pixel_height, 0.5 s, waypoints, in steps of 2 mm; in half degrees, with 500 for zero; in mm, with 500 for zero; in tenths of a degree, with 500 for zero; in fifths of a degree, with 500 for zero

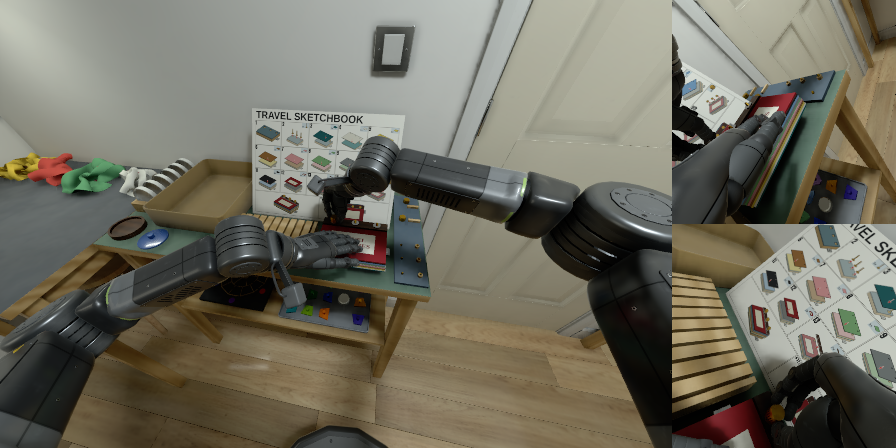R -5 378 433, -5 100 1, -44 -3 90, 9, tips 11 34 123, 25 62 125, 6 53 121, -10 43 56, -22 42 51. L -30 424 283, 9 99 9, -77 12 -62, 30, tips 56 -104 75, 27 -143 97, 4 -153 102, -18 -145 98, -40 -123 85. Base. Head 4 33. Camera 1256, -1 68 73, 100 1 0

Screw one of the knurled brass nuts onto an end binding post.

R333216439499499500516t504493501i500504499m501518505r500498506l501498507 L322279411494500506485t500500500i500500500m501521518r500501501l500501501 B500500500
